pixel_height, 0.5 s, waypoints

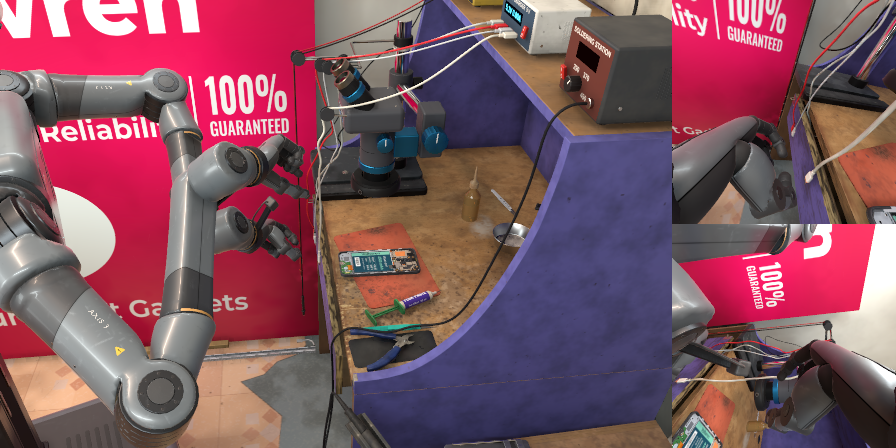R -63 585 958, 70 66 29, -13 -27 95, 26, tips 17 16 124, 26 72 125, 6 44 75, -13 41 67. L -80 806 1030, 73 68 8, 29 -21 -93, 10, tips 17 -28 107, 26 -65 109, 6 -44 75, -13 -40 67. Base. Camera 887, 0 58 81, 100 0 0

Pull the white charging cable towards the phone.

R304154318492496482496t499504500i500500500m500499500r500499500 L296249081500500500499t500500500i500500500m500500500r500500500 B500500500
